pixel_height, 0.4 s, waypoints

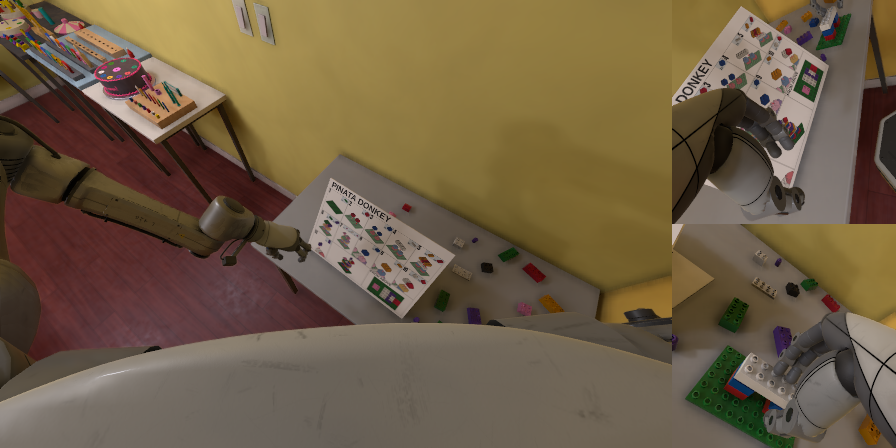R 355 762 17, 1 100 0, 65 0 76, 38, tips 14 23 134, 26 78 135, 7 78 136, -11 44 70. L -133 654 266, 0 100 0, -100 0 -7, 42, tips 14 -22 134, 26 -80 135, 7 -80 135, -11 -43 71. Base. Camera 852, 0 87 50, 100 0 0

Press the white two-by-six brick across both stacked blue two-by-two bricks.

R461356078500500501499t500500500i500500500m501500500r500500502 L289256198500500500501t500500500i500500500m500500500r500500500 B500500500
